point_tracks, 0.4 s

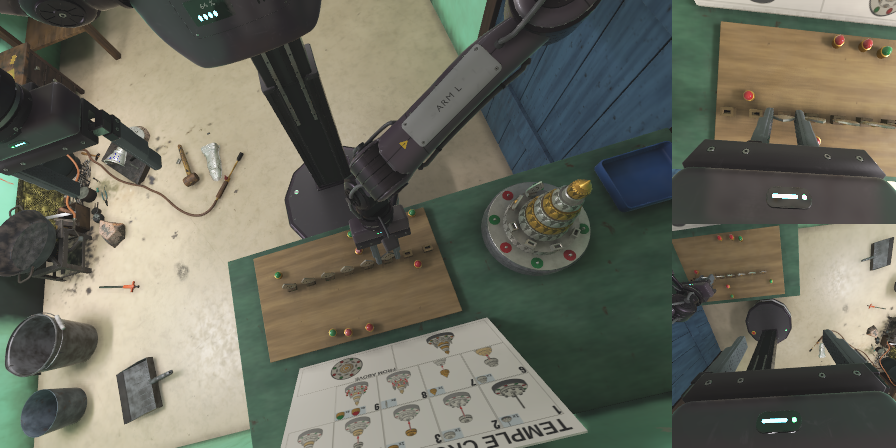R -291 -65 427, 19 31 93, -95 28 10, 110. L 113 69 730, 27 65 71, -95 29 10, 30. Base. Camera 778, -19 -31 -93
0: (4.7, 115.1, 0.315)
1: (154.3, 156.8, 0.421)
2: (64.8, 187.1, 0.434)
10: (376.2, 218.2, 0.644)
11: (375.3, 257.5, 0.732)
12: (397.5, 251.0, 0.727)
base: (0.000, 0.000, 0.000)

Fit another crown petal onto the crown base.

0: (4.9, 114.6, 0.315)
1: (154.4, 156.5, 0.421)
2: (64.7, 186.7, 0.433)
10: (379.9, 211.8, 0.599)
11: (390.3, 251.6, 0.684)
12: (399.1, 247.0, 0.683)
